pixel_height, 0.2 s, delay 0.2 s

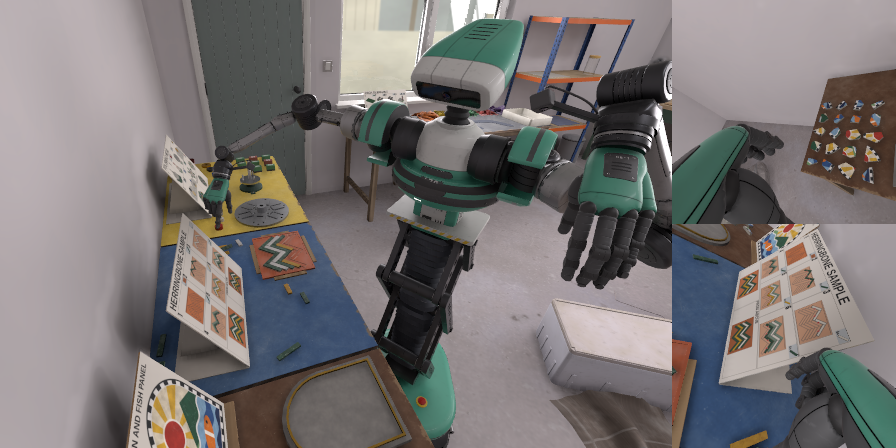R -381 655 1030, 0 100 -1, -16 -1 -99, 60, tips 15 -4 125, 15 98 126, 7 44 74, -10 40 66, -21 39 59. L 331 273 374, 0 100 0, 42 0 91, 96, tips 15 12 123, 21 -106 124, 4 -106 125, -13 -107 122, -28 -104 102. Base. Camera 837, 2 55 84, 100 -3 0

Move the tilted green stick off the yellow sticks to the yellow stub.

R213214152501521500501t501500500m500500500l500500499 L568247564
